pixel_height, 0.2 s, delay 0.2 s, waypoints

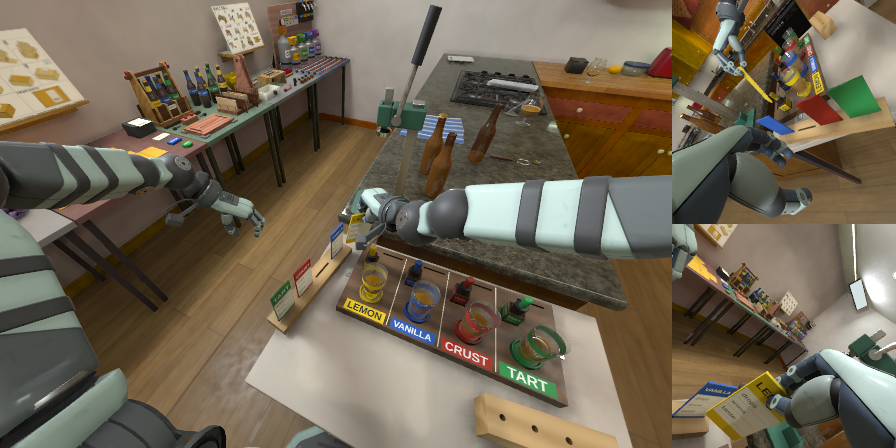R 64 396 414, -16 92 36, -25 -39 89, 0, tips 13 33 103, 20 43 106, 6 44 105, -8 35 48. L -224 453 415, 0 100 -1, -99 0 -13, 37, tips 13 -15 104, 20 -64 105, 5 -64 105, -9 -34 55. Base. Camera 640, 0 71 70, 100 0 0

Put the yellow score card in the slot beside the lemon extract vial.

R392229198523556504500t506533478i494479489m498483489r500500500 L245232188500501500501t500500500i500500500m500501500r500500500 B500501500
